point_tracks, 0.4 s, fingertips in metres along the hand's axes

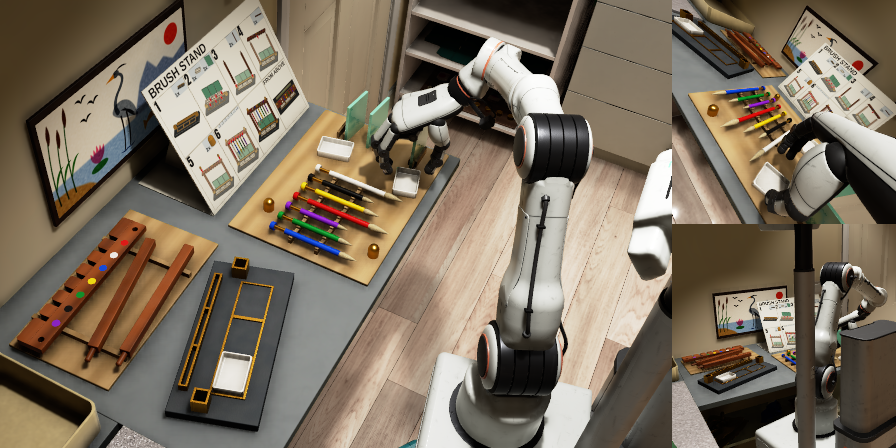R 155 -125 1752, -7 69 72, -100 -9 -1, 66, tips 21 23 176, 34 110 178, 9 110 178, -14 57 94, -30 55 84. Base. Camera 2159, 7 -68 -73
0: (416.2, 119.7, 1.666)
1: (428.3, 165.7, 1.753)
2: (387.8, 162.0, 1.752)
3 thumb: (0.021, 0.023, 0.176)
4 index: (0.034, 0.110, 0.178)
5 middle: (0.009, 0.110, 0.178)
6 ring: (-0.014, 0.057, 0.094)
7 little: (-0.030, 0.055, 0.084)
base: (0.000, 0.000, 0.000)

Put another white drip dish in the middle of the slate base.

0: (415.8, 120.3, 1.664)
1: (428.0, 166.3, 1.751)
2: (387.3, 162.6, 1.750)
3 thumb: (0.021, 0.022, 0.176)
7 little: (-0.030, 0.055, 0.085)
